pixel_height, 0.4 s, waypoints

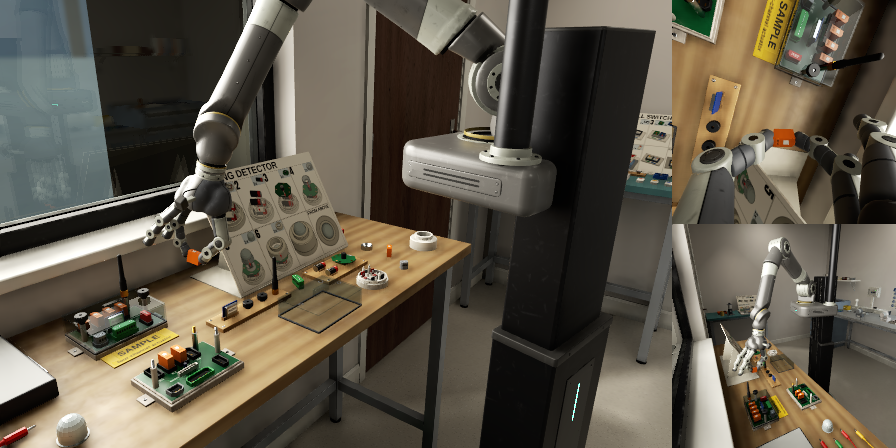R -303 416 1025, -26 97 3, -90 -25 35, 22, tips 0 -24 175, 30 98 175, 0 21 177, -30 96 176. Base. Camera 550, 0 32 95, 100 -1 0

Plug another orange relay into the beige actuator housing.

R208226209494509520485t500533484i500496501m500452471r500498501 B500500500
